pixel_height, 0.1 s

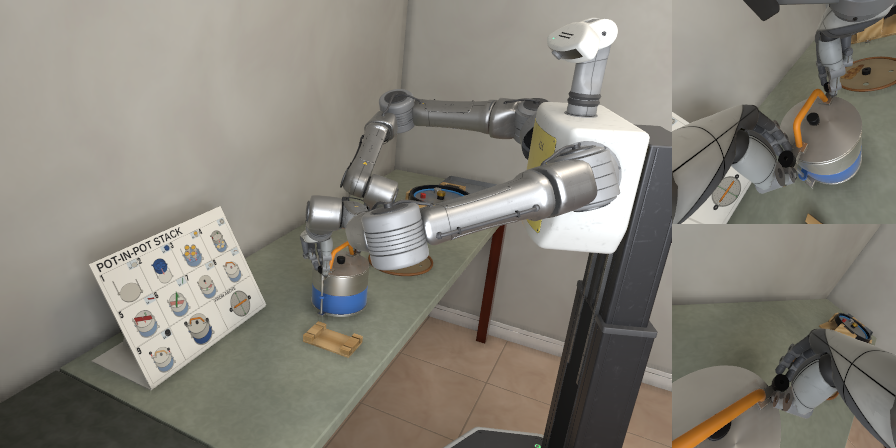R 90 673 1461, -14 99 1, 1 -1 100, 24, tips 15 30 133, 26 71 135, 6 69 134, -11 44 66. L -10 674 1313, 13 99 5, 37 0 -93, 25, tips 15 -30 134, 25 -69 135, 7 -72 135, -11 -43 66. Base. Camera 822, 1 39 92, 100 -4 0

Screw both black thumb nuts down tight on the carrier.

R357244148500486500502t500499500i500502500m500501500r500500500 L322267148500488500503t500501499i500498500m500499500r500500500 B500500500
